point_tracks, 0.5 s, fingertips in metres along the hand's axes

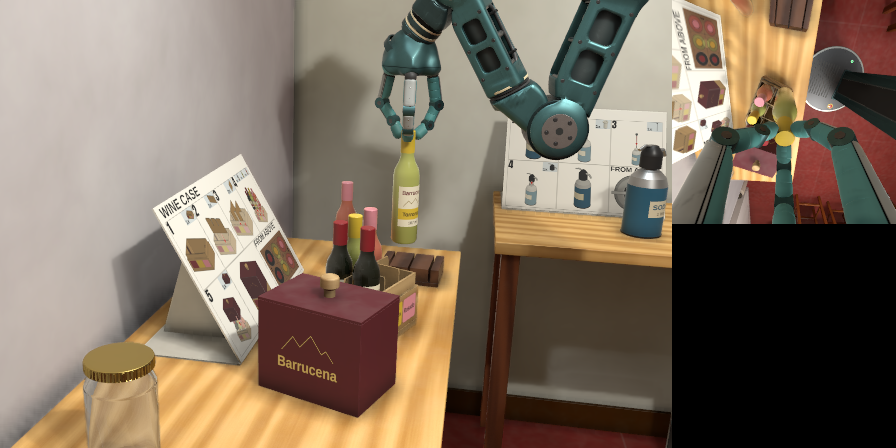R 117 -150 1240, -2 96 29, 81 19 -56, 17, tips 0 -16 151, 15 9 151, -14 8 151. Base. Camera 537, 2 -96 -28
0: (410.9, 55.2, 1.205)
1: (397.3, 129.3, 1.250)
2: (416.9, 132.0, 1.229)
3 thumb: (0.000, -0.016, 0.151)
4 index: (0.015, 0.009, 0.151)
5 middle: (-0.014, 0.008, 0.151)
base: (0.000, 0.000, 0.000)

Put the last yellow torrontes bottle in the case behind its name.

0: (392.1, 63.5, 1.152)
1: (381.5, 141.6, 1.189)
2: (395.3, 142.8, 1.183)
3 thumb: (0.000, 0.001, 0.142)
4 index: (-0.006, -0.008, 0.135)
5 middle: (0.006, -0.006, 0.137)
